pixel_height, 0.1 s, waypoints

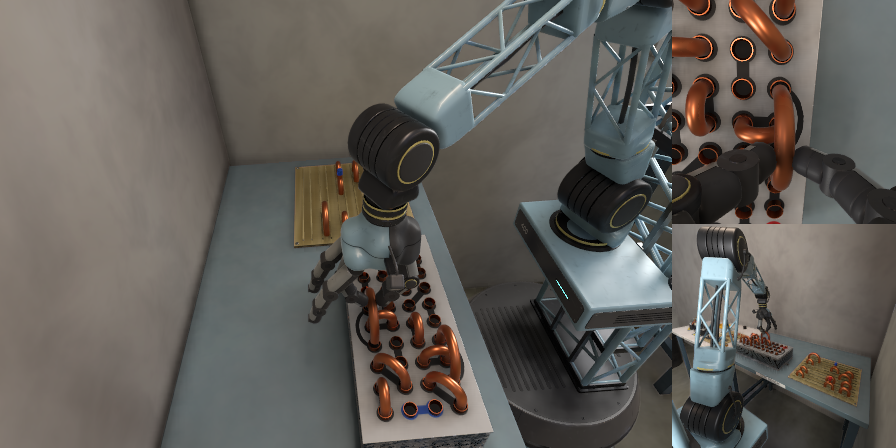R 36 522 407, -7 100 -1, -100 -7 -6, 9, tips 0 -17 175, 30 95 176, 0 15 177, -30 95 176. Base. Camera 694, -3 66 75, 100 5 0

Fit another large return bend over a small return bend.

R372297166500501501491t500525488i500501499m500463479r500501500 B500500500
